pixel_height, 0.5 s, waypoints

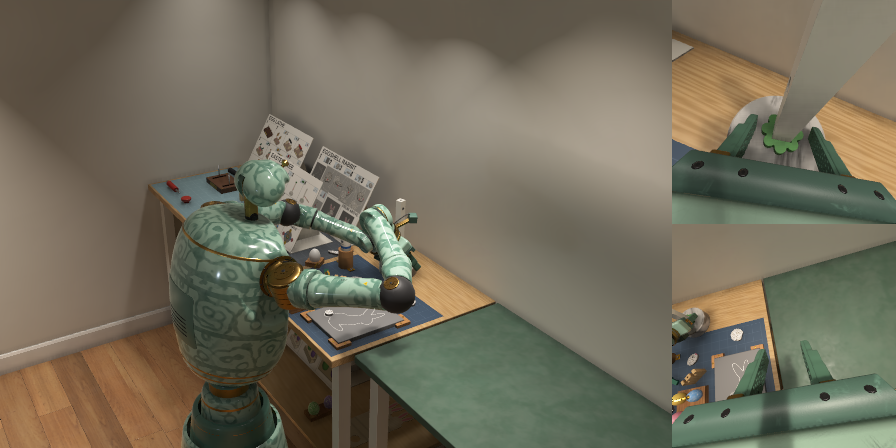R 219 1056 1958, 52 79 32, 51 1 -86, 46. L 230 1310 2468, 59 61 53, 68 -2 -73, 72. Base. Camera 1368, 0 43 90, 100 0 0

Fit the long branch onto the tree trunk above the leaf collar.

R410261312 L395255069498500500500 B500500500
